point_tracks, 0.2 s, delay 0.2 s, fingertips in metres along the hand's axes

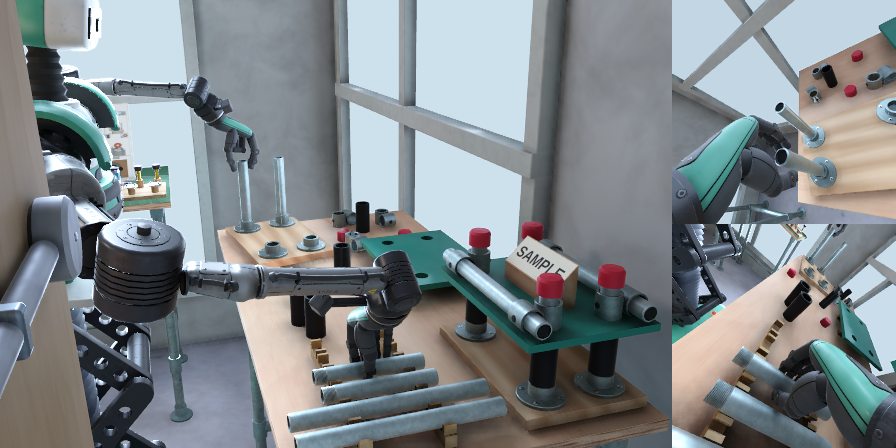R 44 230 998, 3 95 32, -26 -30 92, 18, tips 16 30 124, 22 63 125, 4 63 126, -12 64 122, -27 62 109. L -245 -153 1654, 2 95 31, -75 22 -62, 32, tips 15 -23 124, 23 -71 125, 6 -70 125, -10 -40 64, -21 -39 59. Base. Camera 566, -3 -95 -32
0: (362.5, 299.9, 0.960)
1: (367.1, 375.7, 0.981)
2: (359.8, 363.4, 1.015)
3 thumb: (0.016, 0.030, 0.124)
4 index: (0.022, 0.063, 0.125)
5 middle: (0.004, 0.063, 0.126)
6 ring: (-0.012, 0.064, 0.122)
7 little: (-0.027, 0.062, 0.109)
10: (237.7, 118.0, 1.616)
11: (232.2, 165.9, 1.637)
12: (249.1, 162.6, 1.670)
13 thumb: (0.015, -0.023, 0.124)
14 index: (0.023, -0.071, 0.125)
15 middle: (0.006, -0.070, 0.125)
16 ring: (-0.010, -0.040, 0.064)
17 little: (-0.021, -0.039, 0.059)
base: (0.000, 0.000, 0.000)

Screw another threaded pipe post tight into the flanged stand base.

0: (362.8, 299.4, 0.959)
1: (365.7, 372.8, 0.987)
2: (361.4, 365.4, 1.008)
3 thumb: (0.018, 0.056, 0.113)
4 index: (0.021, 0.048, 0.120)
5 middle: (0.005, 0.053, 0.122)
6 ring: (-0.012, 0.060, 0.120)
7 little: (-0.027, 0.059, 0.108)
10: (237.9, 117.4, 1.617)
11: (237.0, 165.3, 1.637)
12: (245.4, 162.0, 1.672)
13 thumb: (0.015, -0.030, 0.124)
14 index: (0.023, -0.063, 0.125)
15 middle: (0.006, -0.063, 0.125)
16 ring: (-0.010, -0.040, 0.066)
